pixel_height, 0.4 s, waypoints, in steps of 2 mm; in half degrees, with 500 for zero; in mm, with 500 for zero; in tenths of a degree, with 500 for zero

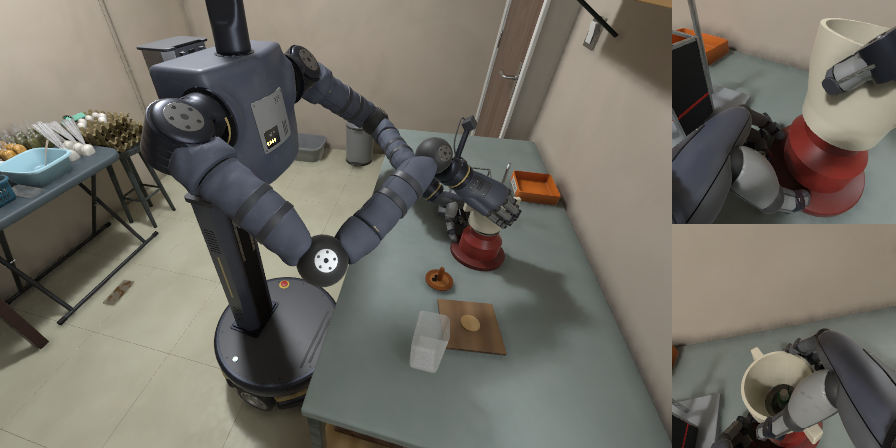R 364 447 607, 45 77 46, 71 0 -70, 86, tips 14 -4 125, 21 100 126, 4 94 126, -12 94 121, -27 94 107. L 352 583 652, 22 70 -68, -95 1 -30, 47, tips 17 -4 124, 16 -89 126, 7 -44 74, -10 -40 66, -22 -39 60. Base. Camera 1428, -1 64 77, 100 2 0

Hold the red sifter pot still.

R494204490500500500485t501528502i499484503m500490499l499501500 L466236419501500502499t496499500i499499500m500500500r500500500l500500500
